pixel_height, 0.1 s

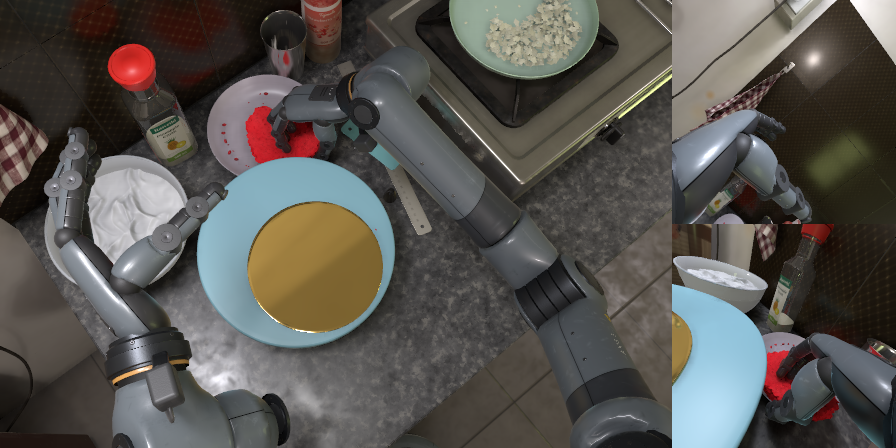R -52 946 434, -19 96 -23, -92 -8 39, 39, tips 18 13 124, 25 63 123, 6 73 124, -15 71 122. L -154 510 210, 34 1 94, 94 5 -34, 96, tips 17 13 122, 29 -106 124, 6 -107 125, -18 -107 121. Camera 977, 1 95 31, 100 -1 0

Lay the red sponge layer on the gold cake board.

R301147031501500503461t502537490i498481494m500486497r501489498 L144171467
